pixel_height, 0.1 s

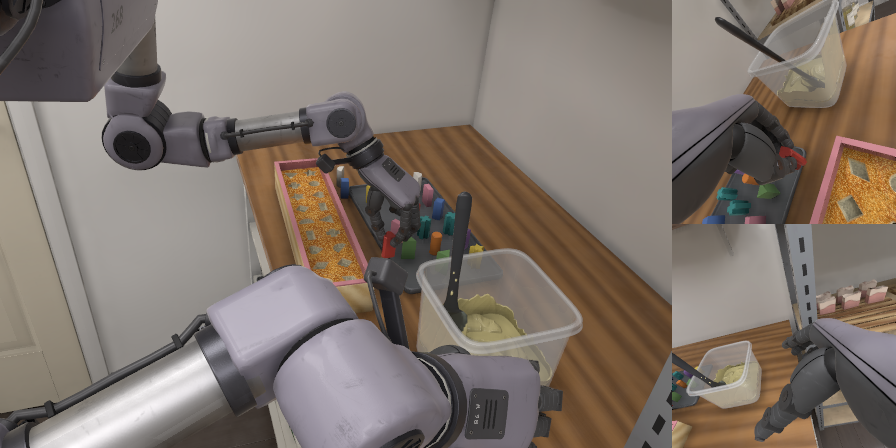R 128 401 359, 2 68 73, 99 7 -9, 96, tips 15 -12 123, 26 105 124, 5 106 125, -16 106 122, -40 102 103. L 108 580 823, 0 100 0, -89 0 46, 10, tips 15 -34 124, 21 -59 125, 5 -59 125, -11 -40 60, -27 -38 55. Base. Camera 698, 1 56 83, 100 -3 0

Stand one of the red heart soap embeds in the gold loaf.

R465371297t500500500 L360218142500470500490t501490497i499506498m500505498r500499497l500499498 B500500500
